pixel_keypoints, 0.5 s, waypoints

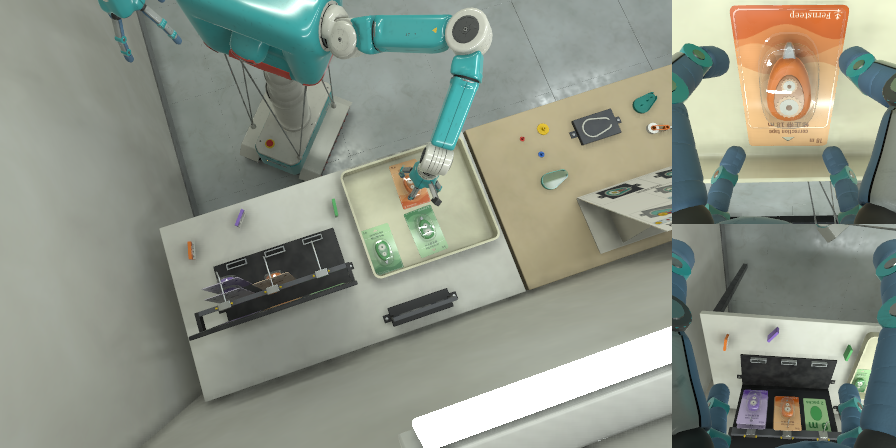R -393 -406 772, -1 15 99, 93 37 -5, 126, tips 0 -73 123, 72 0 123, 0 72 123, -72 0 123. L 252 -126 1153, 0 17 99, -47 87 -15, 89, tips 0 51 123, 51 0 123, 0 -51 123, -51 0 123. Base. Camera 1201, 0 -15 -99

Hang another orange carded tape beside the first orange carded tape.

R275141500278187500341223499 L582422550566462545582415545t500500500i500500500m500500500r500500500 B500500500
